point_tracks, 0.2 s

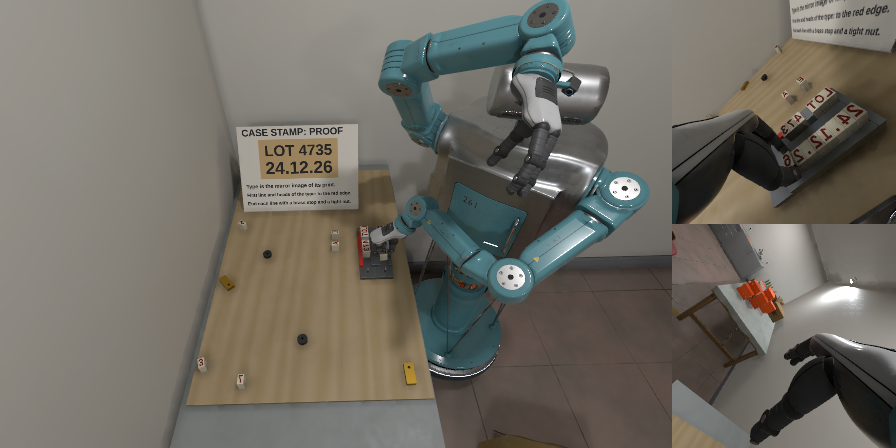R 258 -79 546, -36 81 47, -6 48 -87, 96, tips 15 -12 123, 21 106 124, 4 106 125. L 146 90 1122, 9 68 73, 99 -10 -3, 11, tips 16 -27 125, 15 -62 125, 7 -44 67. Base. Camera 925, -1 -70 -72
0: (556.2, 94.4, 0.489)
1: (492.5, 158.9, 0.596)
2: (520.0, 186.3, 0.495)
3: (0.015, -0.012, 0.123)
4: (0.021, 0.106, 0.124)
5: (0.004, 0.106, 0.125)
10: (381.8, 225.7, 1.035)
11: (386.6, 251.2, 1.122)
12: (376.8, 252.1, 1.123)
13: (0.016, -0.027, 0.125)
14: (0.015, -0.062, 0.125)
15: (0.007, -0.044, 0.067)
base: (0.000, 0.000, 0.000)

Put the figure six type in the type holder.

0: (556.0, 94.2, 0.489)
1: (492.3, 158.7, 0.596)
2: (519.8, 186.1, 0.495)
10: (385.1, 225.8, 1.039)
11: (385.6, 251.7, 1.126)
12: (379.2, 252.0, 1.126)
13: (0.016, -0.034, 0.123)
14: (0.016, -0.057, 0.124)
15: (0.006, -0.044, 0.067)
